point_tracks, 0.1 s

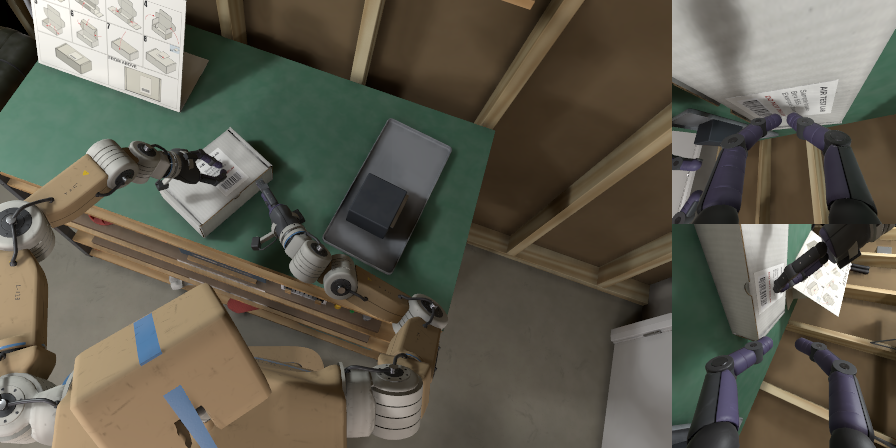R -166 -76 1163, -49 -65 59, -18 -59 -79, 25, tips 0 -21 146, 0 21 147. L -285 -135 1242, 50 -4 87, -52 -81 26, 5, tips 0 11 147, 0 -10 147. Base. Camera 1230, 9 -36 -93
0: (284.9, 223.8, 1.092)
1: (265.3, 196.1, 1.180)
2: (259.5, 183.5, 1.145)
3: (0.000, -0.021, 0.146)
4: (0.000, 0.021, 0.147)
10: (181.1, 164.8, 1.138)
11: (216.1, 163.8, 1.246)
12: (220.8, 171.8, 1.239)
13: (0.000, 0.011, 0.147)
14: (0.000, -0.010, 0.147)
base: (0.000, 0.000, 0.000)

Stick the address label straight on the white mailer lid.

0: (284.9, 223.8, 1.092)
1: (265.3, 196.0, 1.180)
2: (259.5, 183.5, 1.145)
3: (0.000, -0.020, 0.146)
10: (181.5, 166.7, 1.148)
11: (216.3, 165.6, 1.255)
12: (221.0, 173.4, 1.248)
